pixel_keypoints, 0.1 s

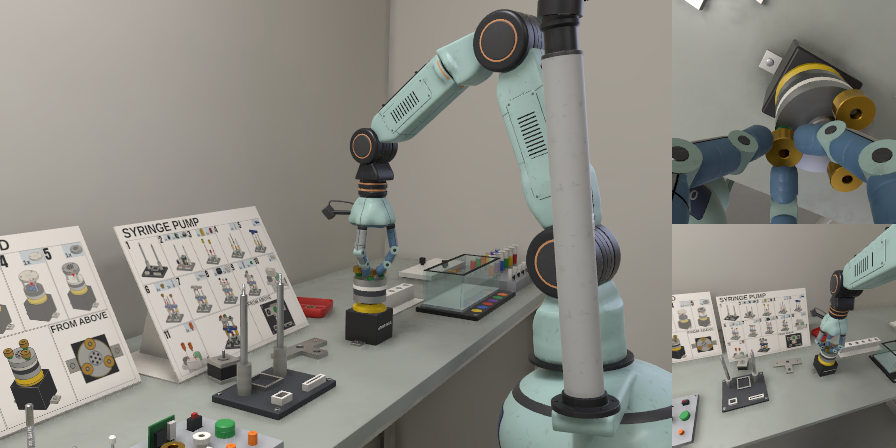R 72 91 1418, -2 99 14, 54 -11 84, 16, tips 0 -16 146, 14 7 147, -14 8 146. Base. Camera 1340, 1 -99 -13

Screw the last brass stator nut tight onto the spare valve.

R535479500529565507538564493t501512494i484490491m514492492 B500500500
